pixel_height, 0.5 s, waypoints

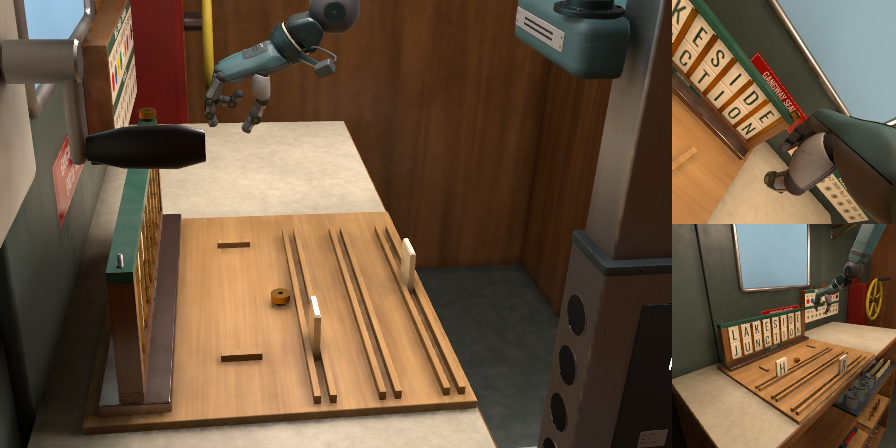R -151 413 1217, -24 96 12, -96 -21 -17, 22, tips 15 21 124, 15 73 125, 6 43 74. Base. Camera 597, 1 43 90, 100 -3 0

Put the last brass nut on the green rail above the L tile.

R256146141553455509501t500500500i500500500m500500499 B500500500
